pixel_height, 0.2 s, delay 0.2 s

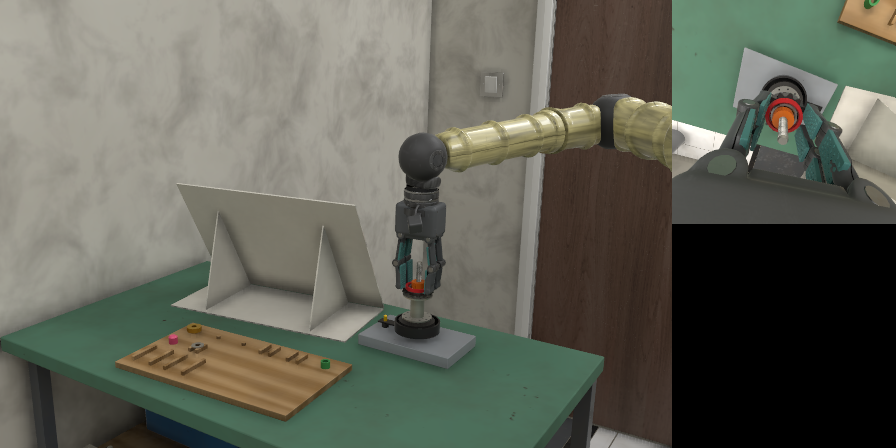R 155 478 1349, 0 100 0, -86 0 51, 44. Base. Camera 614, 0 27 96, 100 0 0

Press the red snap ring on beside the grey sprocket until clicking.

R417279134500500500494 B500500500
